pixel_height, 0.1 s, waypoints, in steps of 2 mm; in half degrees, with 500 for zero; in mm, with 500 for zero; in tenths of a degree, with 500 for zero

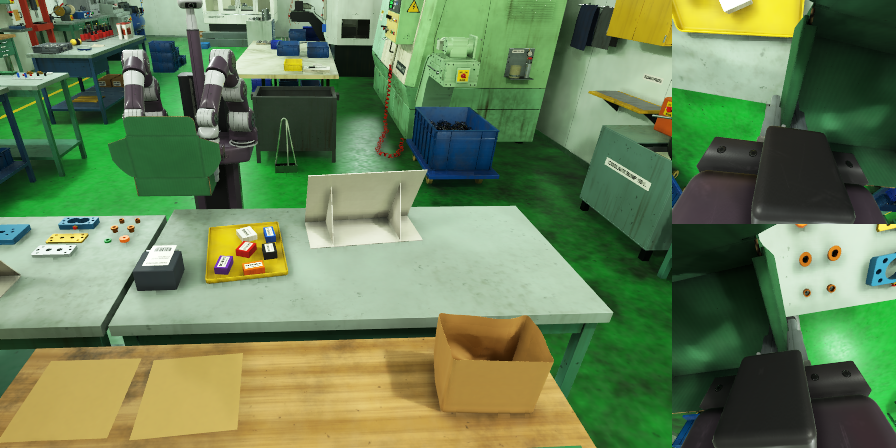R -698 665 1503, 0 100 -8, -100 0 -7, 13. L -449 665 1524, 1 100 -8, -100 0 -7, 13. Base. Camera 1695, 1 49 87, 100 -2 0

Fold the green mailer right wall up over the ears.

R145178515500500500495 L213177515499500500494 B501492500
